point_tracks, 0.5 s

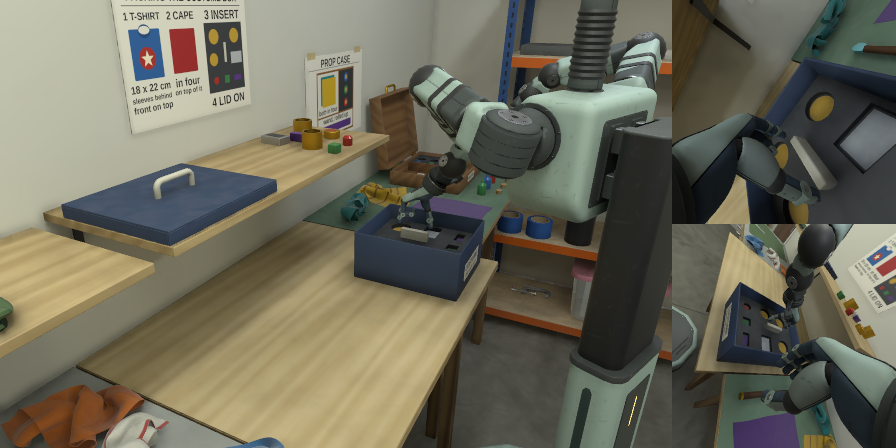R 467 -183 1492, 0 92 39, -93 14 -33, 35, tips 12 15 104, 17 63 106, 3 63 105, -11 64 102. L 212 -4 1430, -2 94 33, 88 17 -44, 54, tips 13 9 103, 14 -78 106, 5 -37 62, -8 -34 55. Base. Camera 693, 0 -92 -39
0: (502.5, 117.4, 1.446)
1: (505.3, 158.2, 1.502)
2: (489.4, 160.2, 1.483)
3: (0.012, 0.015, 0.104)
4: (0.017, 0.063, 0.106)
5: (0.003, 0.063, 0.105)
6: (-0.011, 0.064, 0.102)
10: (415.3, 179.2, 1.390)
11: (424.9, 223.9, 1.413)
12: (399.4, 219.2, 1.446)
13: (0.013, 0.009, 0.103)
14: (0.014, -0.078, 0.106)
15: (0.005, -0.037, 0.062)
16: (-0.008, -0.034, 0.055)
base: (0.000, 0.000, 0.000)

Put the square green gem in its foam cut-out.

0: (502.6, 117.5, 1.446)
1: (505.3, 158.3, 1.502)
2: (489.4, 160.2, 1.483)
4: (0.017, 0.064, 0.106)
10: (415.4, 174.7, 1.386)
11: (426.2, 219.8, 1.408)
12: (398.5, 214.9, 1.443)
13: (0.013, 0.010, 0.103)
14: (0.013, -0.088, 0.104)
